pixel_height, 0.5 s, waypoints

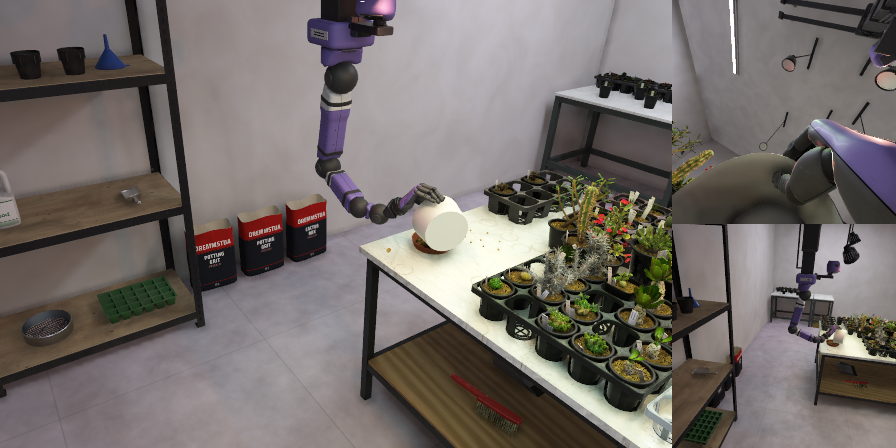R 364 739 1614, 85 6 -52, 11 -99 6, 0, tips 15 41 121, 21 54 121, 3 53 122, -12 48 118, -27 51 106. Base. Camera 941, 1 46 89, 100 -2 0

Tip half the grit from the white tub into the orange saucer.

R440198203498500500501t501524487i499483493m501495498r500500500l500501501
